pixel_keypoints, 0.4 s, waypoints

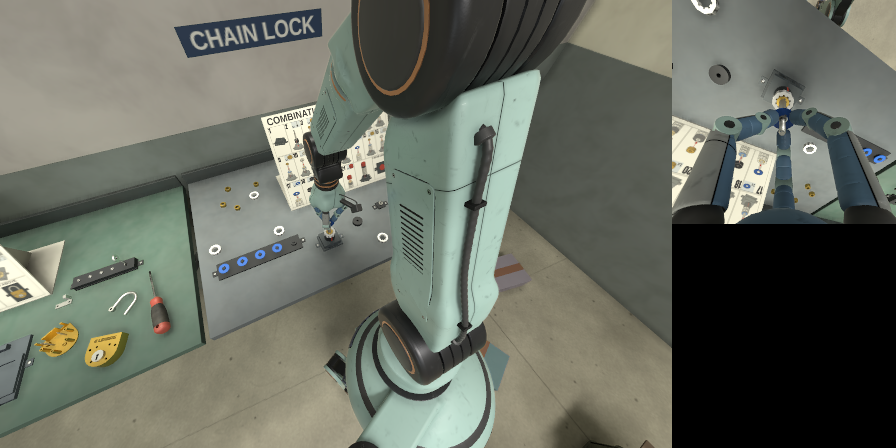R -22 -12 683, 1 58 81, -91 33 -23, 17, tips 0 -16 146, 13 8 147, -15 8 146. Base. Camera 672, 0 -58 -82

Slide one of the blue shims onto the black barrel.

R490452509495492505488495510t500507497i490494495m509495495
